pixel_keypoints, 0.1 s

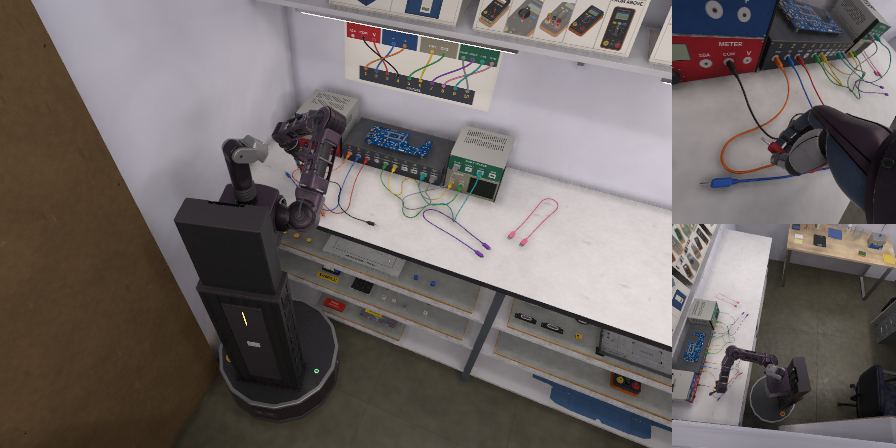R -135 -228 1843, -21 55 81, 98 11 18, 6, tips 13 30 104, 17 50 105, 2 47 106, -11 42 102, -23 44 92. Base. Camera 2125, -3 -65 -76

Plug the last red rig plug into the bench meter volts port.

R488380511476404513479406512t503523490i500487494m501491495r500499500l500500500 B500500500
